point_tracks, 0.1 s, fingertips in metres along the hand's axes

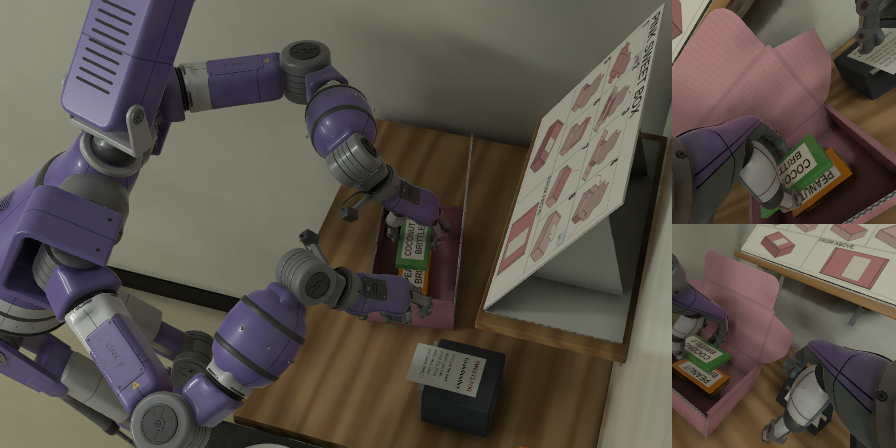R 90 139 1674, 16 46 87, 98 -12 -12, 78, tips 15 0 125, 23 94 126, 6 94 126, -10 40 66. L 142 26 1833, 6 55 83, -99 -9 13, 50, tips 15 -11 124, 24 -77 126, 6 -77 125, -10 -43 56. Base. Camera 2304, -4 -68 -73
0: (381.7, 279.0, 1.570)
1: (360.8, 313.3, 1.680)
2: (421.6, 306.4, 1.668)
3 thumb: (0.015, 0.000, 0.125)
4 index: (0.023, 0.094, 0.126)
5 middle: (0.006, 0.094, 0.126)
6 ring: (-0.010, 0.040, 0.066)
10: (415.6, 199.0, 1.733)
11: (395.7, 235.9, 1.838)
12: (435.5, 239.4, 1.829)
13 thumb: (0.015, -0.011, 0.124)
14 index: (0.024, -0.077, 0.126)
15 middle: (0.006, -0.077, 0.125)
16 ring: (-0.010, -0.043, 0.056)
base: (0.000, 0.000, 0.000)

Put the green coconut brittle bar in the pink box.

0: (381.7, 279.0, 1.570)
1: (360.6, 313.3, 1.680)
2: (421.7, 306.3, 1.668)
3 thumb: (0.015, 0.001, 0.125)
6 ring: (-0.010, 0.040, 0.065)
10: (414.4, 211.0, 1.754)
11: (399.0, 247.2, 1.858)
12: (430.0, 250.0, 1.851)
13 thumb: (0.016, -0.026, 0.123)
14 index: (0.023, -0.068, 0.124)
15 middle: (0.006, -0.070, 0.124)
16 ring: (-0.010, -0.042, 0.057)
